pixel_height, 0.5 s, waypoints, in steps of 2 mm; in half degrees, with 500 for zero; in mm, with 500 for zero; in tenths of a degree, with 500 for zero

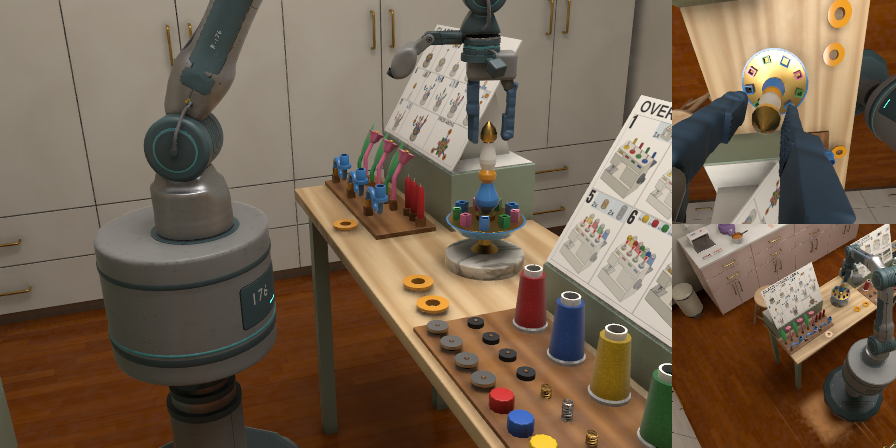R 243 313 1232, -1 100 1, -99 -1 12, 41. Base. Camera 1330, -2 36 93, 100 5 0

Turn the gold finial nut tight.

R484136509501373499500
